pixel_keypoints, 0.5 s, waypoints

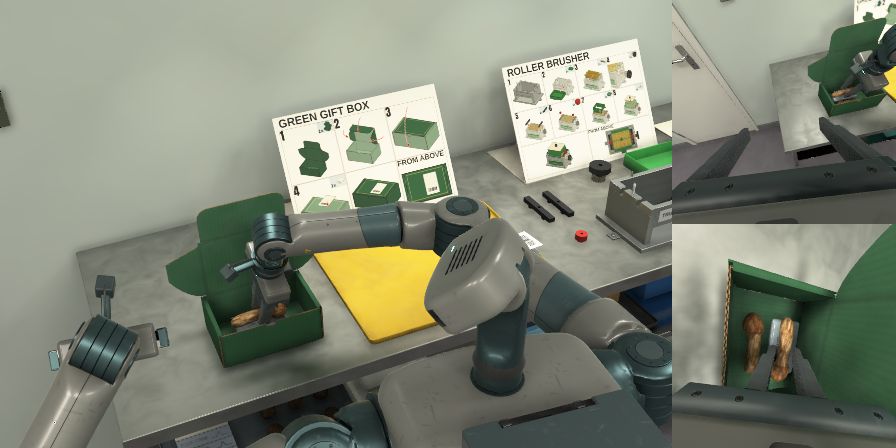R -152 178 1652, -15 60 79, -37 -77 52, 31. L -347 193 1262, -22 14 96, 95 -18 25, 128. Base. Camera 1947, -5 -83 -56

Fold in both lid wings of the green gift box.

R433551469432620470423585472 L255619533288634518250637542 B500500500
